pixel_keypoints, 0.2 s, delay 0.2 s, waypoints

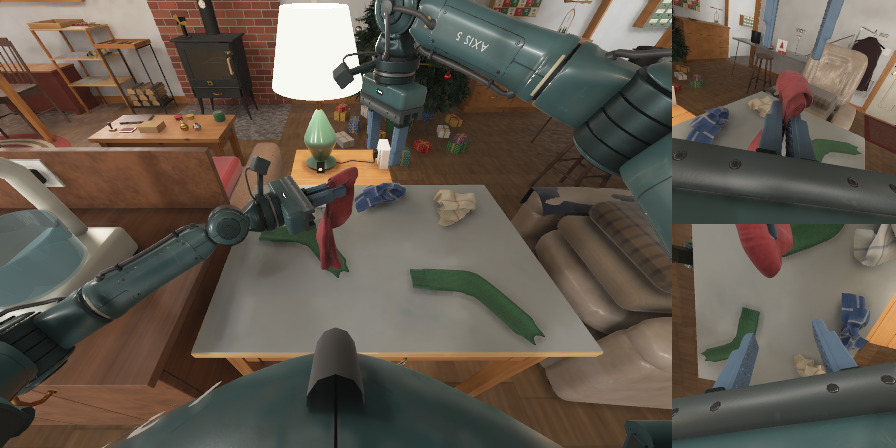R 91 -142 474, 0 71 71, -47 -62 63, 60. L 3 -68 482, 88 -33 34, 47 62 -63, 6. Base. Head 0 45. Camera 1321, 0 -71 -71

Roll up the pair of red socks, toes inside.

R556285501 L442475500503451504499443496 B500500500 E500501
